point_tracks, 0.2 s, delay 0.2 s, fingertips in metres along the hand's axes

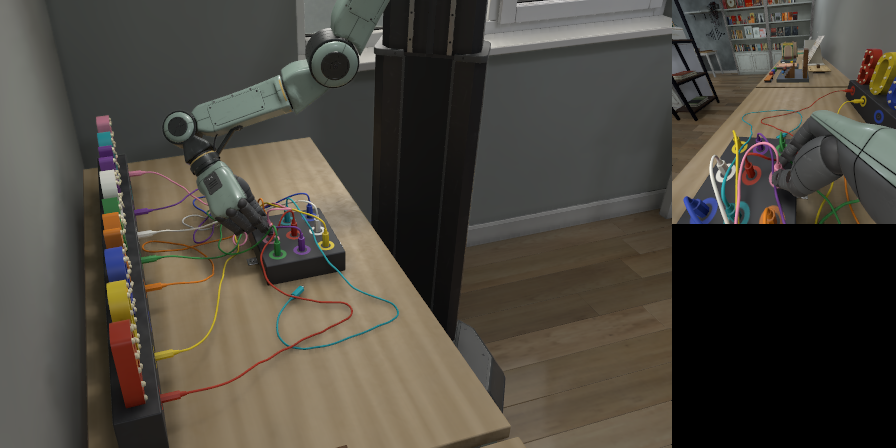R -149 3 1408, 60 62 52, 14 55 -82, 0, tips 19 42 149, 22 69 151, 8 54 76, -14 51 68. Base. Camera 840, -1 -85 -53
0: (225.2, 187.8, 1.346)
1: (263.8, 221.9, 1.416)
2: (264.3, 227.3, 1.399)
3 thumb: (0.019, 0.042, 0.149)
4 index: (0.022, 0.069, 0.151)
5 middle: (0.008, 0.054, 0.076)
6 ring: (-0.014, 0.051, 0.068)
base: (0.000, 0.000, 0.000)

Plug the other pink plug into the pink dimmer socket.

0: (226.2, 191.0, 1.349)
1: (264.6, 224.9, 1.420)
2: (265.1, 230.2, 1.403)
3 thumb: (0.021, 0.059, 0.144)
4 index: (0.025, 0.050, 0.144)
